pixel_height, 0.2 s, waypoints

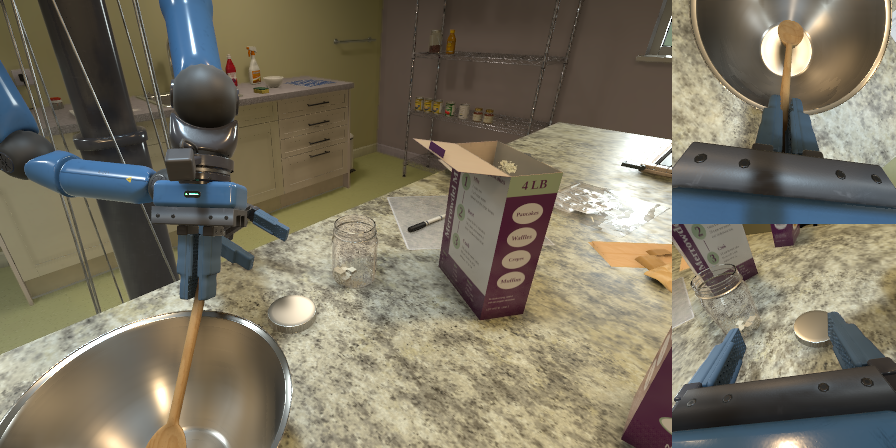R -127 347 574, 85 31 -43, -46 0 -89, 94. L -163 275 360, -4 88 -48, -100 0 9, 11. Camera 438, 0 47 88, 100 1 0

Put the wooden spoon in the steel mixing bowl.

R265252077 L200297149500500500489
